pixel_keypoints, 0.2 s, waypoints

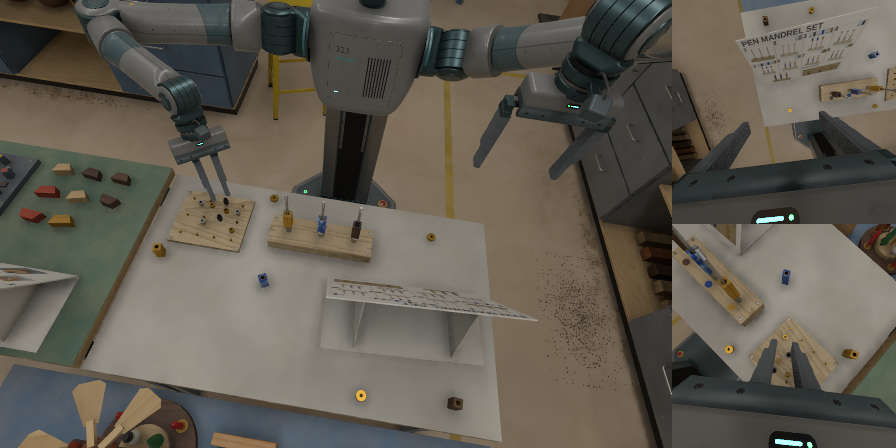R -309 -81 942, 13 77 62, -88 38 -29, 26. L 326 -107 641, -7 52 85, -99 -16 2, 128. Base. Camera 1756, 7 -52 -85

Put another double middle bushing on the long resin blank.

R363414556388465552372475551 L718332500 B500500500
